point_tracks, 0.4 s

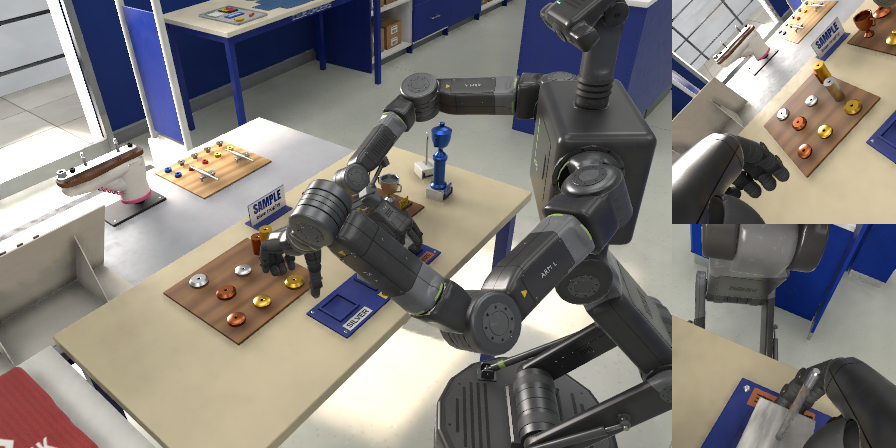R 175 41 1449, 27 62 74, 75 35 -56, 51, tips 15 14 124, 24 78 125, 6 81 126, -10 43 56, -22 42 51. L -59 90 969, 5 81 58, 58 45 -68, 69, tips 15 -5 124, 21 -89 126, 4 -89 125, -12 -89 122, -28 -91 108. Base. Camera 926, -6 -82 -58
0: (394.6, 209.3, 1.360)
1: (392.6, 234.3, 1.469)
2: (415.3, 244.4, 1.429)
3: (0.015, 0.014, 0.124)
4: (0.024, 0.078, 0.125)
5: (0.006, 0.081, 0.126)
6: (-0.010, 0.043, 0.056)
7: (-0.022, 0.042, 0.051)
10: (293.5, 218.5, 0.899)
11: (314.7, 289.8, 0.939)
12: (286.4, 263.2, 0.999)
13: (0.015, -0.005, 0.124)
14: (0.021, -0.089, 0.126)
15: (0.004, -0.089, 0.125)
16: (-0.012, -0.089, 0.122)
17: (-0.028, -0.091, 0.108)
base: (0.000, 0.000, 0.000)

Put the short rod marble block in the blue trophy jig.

0: (396.8, 210.2, 1.365)
1: (394.5, 236.3, 1.469)
2: (412.5, 244.8, 1.439)
3: (0.019, 0.056, 0.111)
4: (0.022, 0.059, 0.121)
5: (0.006, 0.057, 0.118)
6: (-0.010, 0.044, 0.055)
10: (293.6, 218.4, 0.899)
11: (314.8, 289.8, 0.939)
12: (286.4, 263.0, 0.999)
13: (0.015, -0.004, 0.124)
15: (0.004, -0.088, 0.125)
17: (-0.028, -0.091, 0.109)
